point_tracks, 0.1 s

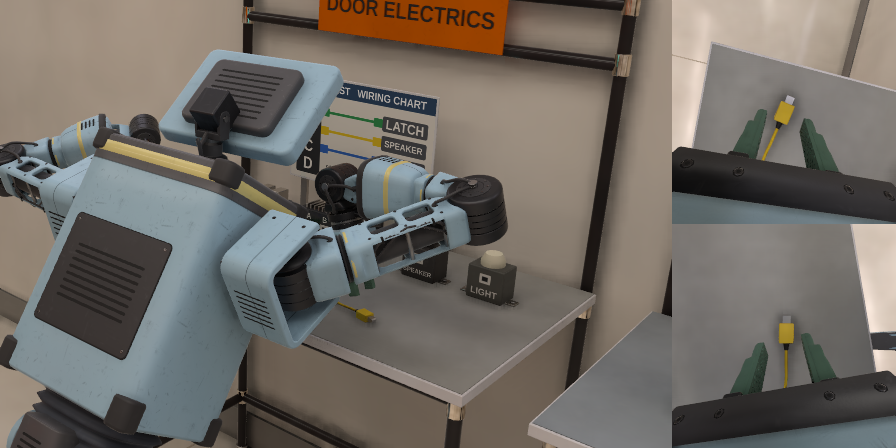R 50 122 1670, 22 97 11, -61 22 -76, 42. L -506 -42 2067, -32 80 50, 60 -24 76, 42. Base. Camera 722, 5 -94 -33
0: (347.2, 226.0, 1.657)
1: (369.6, 281.0, 1.694)
2: (351.0, 289.8, 1.647)
10: (136.2, 164.4, 2.007)
11: (136.1, 203.1, 2.090)
12: (116.0, 208.7, 2.043)
base: (0.000, 0.000, 0.000)

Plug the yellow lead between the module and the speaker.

0: (347.4, 225.9, 1.658)
1: (369.7, 281.1, 1.694)
2: (350.9, 289.7, 1.647)
10: (136.1, 164.8, 2.007)
11: (136.0, 203.5, 2.090)
12: (115.9, 209.1, 2.044)
